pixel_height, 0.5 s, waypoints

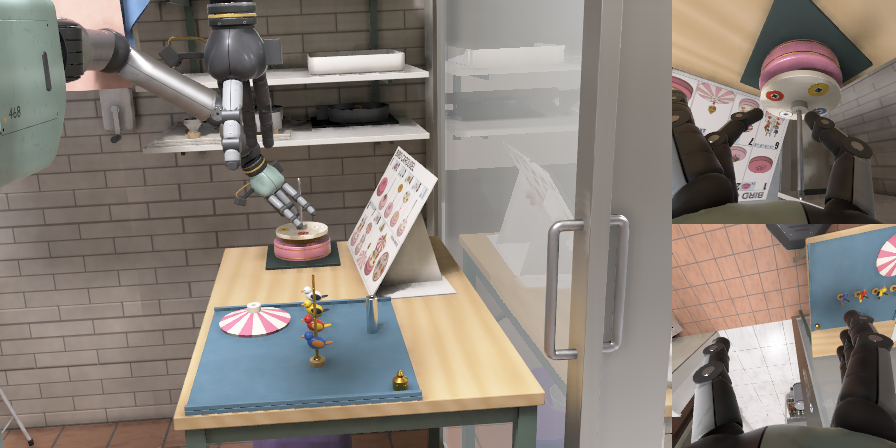R -126 147 917, 0 100 0, 4 0 100, 126, tips 0 -75 145, 23 74 147, 0 74 147, -23 74 147. L -142 460 1762, 44 85 28, -53 0 85, 48, tips 0 34 145, 23 -102 130, 0 -32 146, -23 -102 129. Base. Camera 591, -1 27 96, 100 4 0

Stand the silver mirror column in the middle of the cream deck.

R243146443 L312230137490512513499t500499500i500499499m500500500r500500500 B500500500
